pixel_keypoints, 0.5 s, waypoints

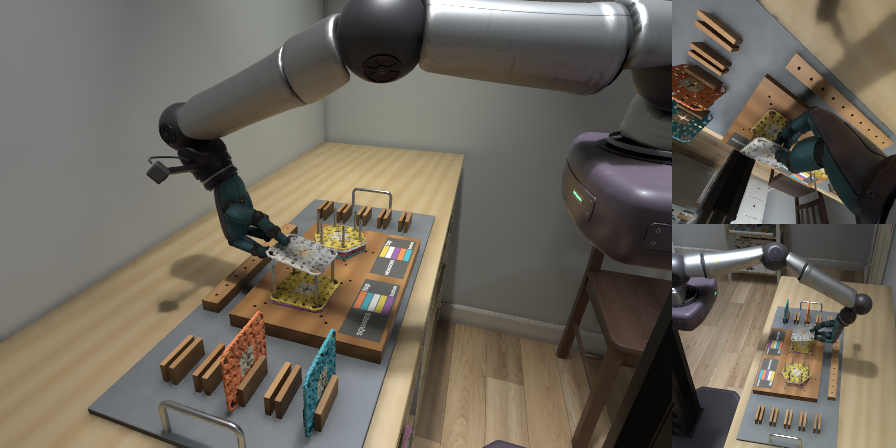R -90 33 639, 89 42 -16, -28 81 52, 0, tips 14 38 124, 24 52 125, 6 54 125, -10 43 56, -22 42 51. Base. Camera 421, 0 -90 -43

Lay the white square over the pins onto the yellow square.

R384504516446550523443560520t502516495i498493498m499494497r500499500l501500500 B500500500
